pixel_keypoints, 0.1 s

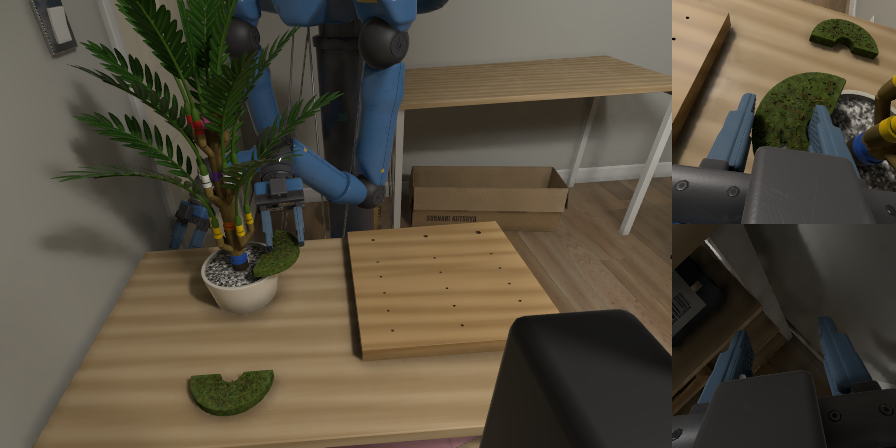R -409 66 1085, -32 94 -6, -84 -26 48, 60. L -98 32 779, 16 91 -38, -99 13 -10, 50. Base. Camera 1264, -6 -84 -55

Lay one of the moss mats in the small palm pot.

R363472500 L441443500432528501464522500 B500500500
